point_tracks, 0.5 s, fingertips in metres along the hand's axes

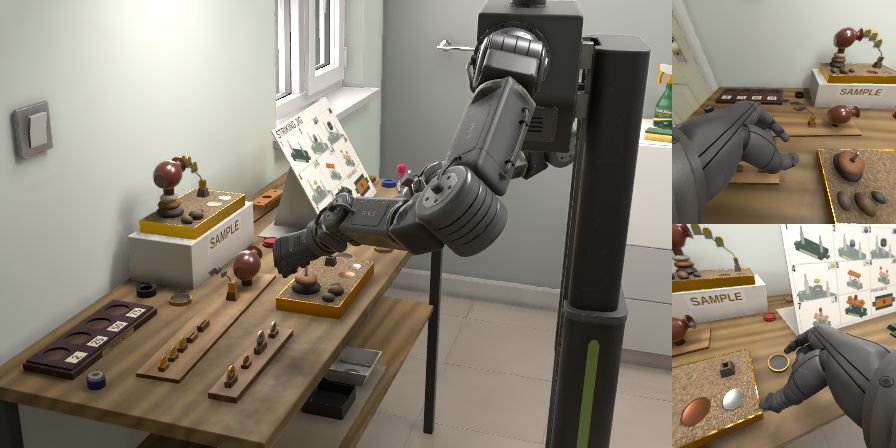R 72 22 1857, -54 84 -6, -53 -28 80, 47, tips 12 -2 105, 12 80 106, 5 36 62, -8 34 55, -18 33 50. L -77 71 1533, -2 50 86, 100 -1 2, 10, tips 13 -23 104, 13 -55 105, 6 -37 62, -8 -34 55, -18 -33 50. Base. Camera 721, 0 -94 -34
0: (397.8, 187.2, 1.864)
1: (376.8, 237.6, 1.830)
2: (359.7, 228.6, 1.884)
3 thumb: (0.012, -0.002, 0.105)
4 index: (0.012, 0.080, 0.106)
5 middle: (0.005, 0.036, 0.062)
6 ring: (-0.008, 0.034, 0.055)
7 little: (-0.018, 0.033, 0.050)
10: (290.5, 229.4, 1.429)
11: (300.8, 262.5, 1.533)
12: (284.0, 262.6, 1.533)
13 thumb: (0.013, -0.023, 0.104)
14 index: (0.013, -0.055, 0.105)
15 middle: (0.006, -0.037, 0.062)
16 ring: (-0.008, -0.034, 0.055)
17 little: (-0.018, -0.033, 0.050)
base: (0.000, 0.000, 0.000)

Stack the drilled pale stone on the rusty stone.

0: (421.5, 173.1, 1.969)
1: (394.0, 218.2, 1.951)
2: (384.7, 209.2, 2.012)
10: (290.5, 229.3, 1.429)
11: (300.8, 262.5, 1.533)
12: (284.0, 262.6, 1.532)
13 thumb: (0.012, -0.023, 0.104)
17 little: (-0.017, -0.033, 0.050)
